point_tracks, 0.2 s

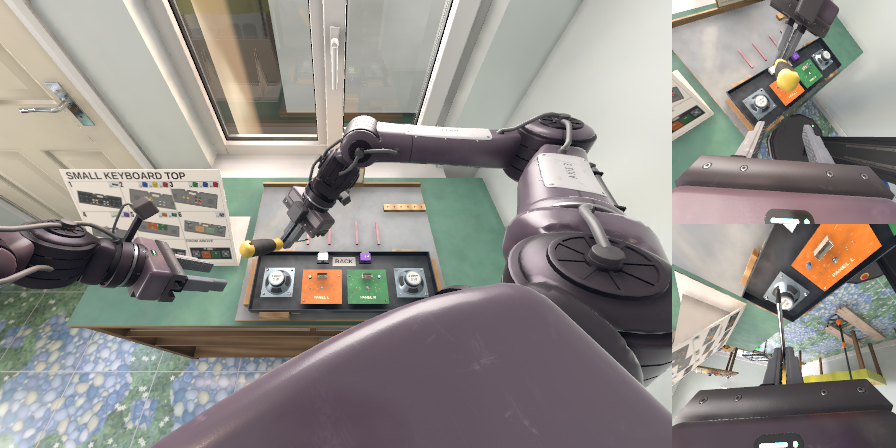R -114 40 589, -58 70 43, 61 71 -34, 5. L -231 95 471, 54 28 79, 68 41 -61, 54. Base. Head -30 55. Camera 731, 0 -57 -82
0: (313.6, 202.4, 0.538)
1: (282.8, 236.3, 0.594)
2: (288.6, 244.3, 0.585)
10: (135.2, 264.3, 0.376)
11: (218.4, 285.6, 0.449)
12: (203.3, 264.2, 0.493)
base: (0.000, 0.000, 0.000)
head: (-0.524, 0.961)

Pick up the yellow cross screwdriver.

0: (308.8, 205.6, 0.528)
1: (277.0, 240.9, 0.579)
2: (280.8, 247.5, 0.570)
10: (129.7, 249.8, 0.368)
11: (216.5, 270.7, 0.442)
12: (204.5, 243.5, 0.484)
